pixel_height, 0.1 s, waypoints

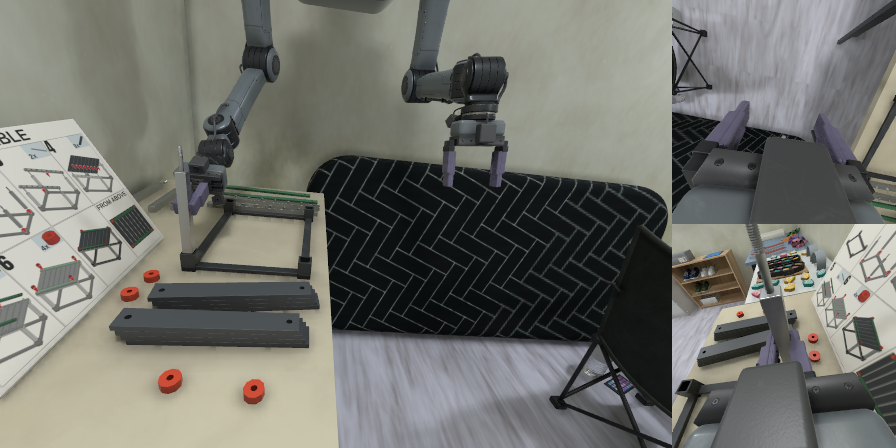R -268 240 555, 5 30 -95, -100 0 -5, 19. L 312 145 632, 11 97 -20, -99 10 -5, 94. Base. Camera 381, 5 40 91, 99 -12 0

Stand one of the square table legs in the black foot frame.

R186208133500500502481 L471180237501501501500 B500501500
